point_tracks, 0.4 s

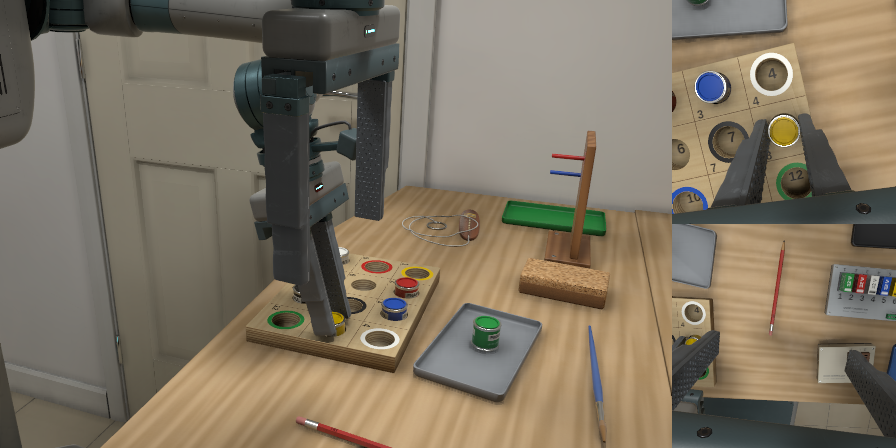R -1 6 497, -1 93 37, -43 33 -84, 128. L -5 105 728, 23 94 25, -43 33 -84, 31. Camera 403, 1 -93 -37
0: (335.9, 74.5, 0.453)
1: (370.3, 202.1, 0.560)
2: (287.2, 266.4, 0.435)
10: (305.5, 216.1, 0.698)
11: (320.4, 325.2, 0.707)
12: (339.6, 305.2, 0.749)

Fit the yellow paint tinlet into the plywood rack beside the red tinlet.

0: (335.6, 74.3, 0.454)
1: (370.2, 201.9, 0.560)
2: (287.1, 266.2, 0.435)
10: (306.3, 193.5, 0.689)
11: (323.4, 302.2, 0.703)
12: (338.9, 287.0, 0.737)
